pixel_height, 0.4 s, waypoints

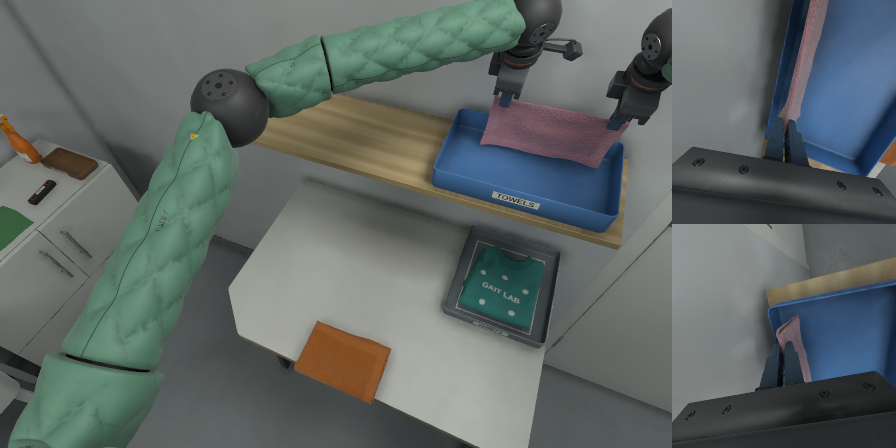R 503 537 630, 13 95 27, -40 30 -86, 4. L 317 534 716, 13 95 27, -41 30 -86, 4. Base. Camera 1072, -5 79 61, 100 7 0

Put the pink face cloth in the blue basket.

R597168470490500504496 L490143472491500505496 B500500500
